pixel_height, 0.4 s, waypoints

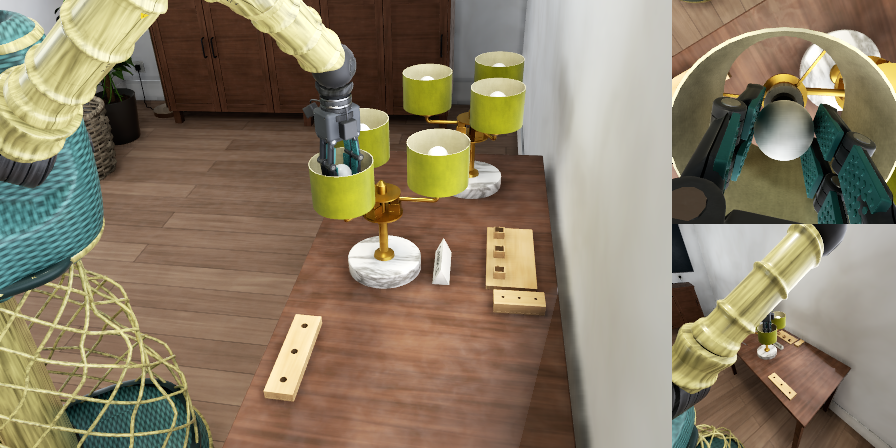R -34 616 1175, 0 100 0, 84 0 55, 42. Base. Camera 937, -4 53 84, 100 7 0

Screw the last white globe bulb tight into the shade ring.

R340171321500602500497 B500500500
